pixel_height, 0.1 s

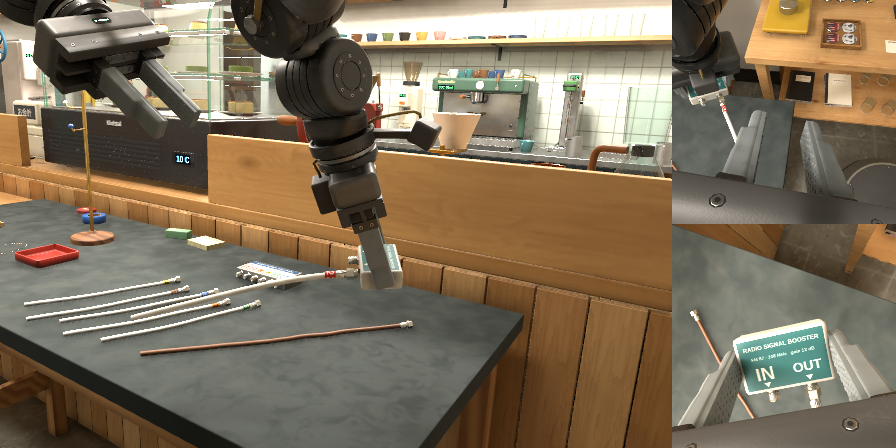R 56 177 576, 33 93 17, 2 18 -98, 69. L -152 23 502, 73 61 -30, -53 22 -82, 30. Camera 352, 1 23 97, 100 -4 0

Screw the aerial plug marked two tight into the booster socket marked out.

R386276139487478503490 L169115329
